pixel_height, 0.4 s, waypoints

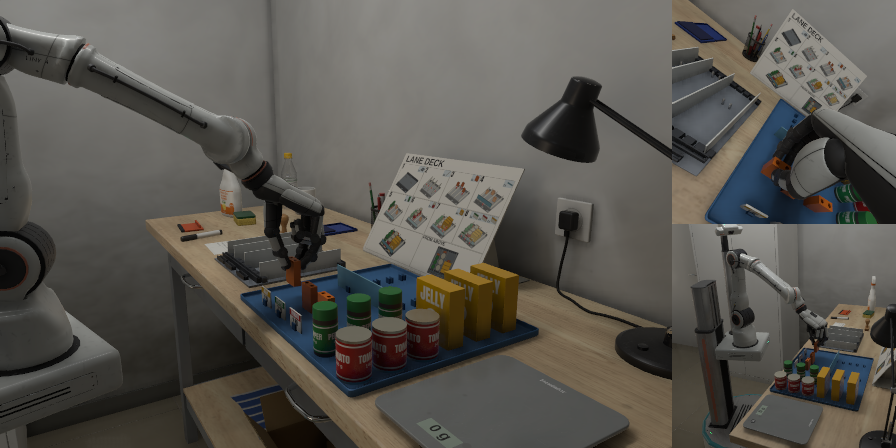R -95 332 1077, -1 100 0, 87 1 49, 11, tips 22 49 177, 34 82 178, 9 82 178, -14 57 87, -30 57 78. Base. Camera 423, 0 23 97, 100 2 0

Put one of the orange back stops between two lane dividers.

R290222156500500500489t502515495i499493498m499492497r500501495l500501496 B500500500
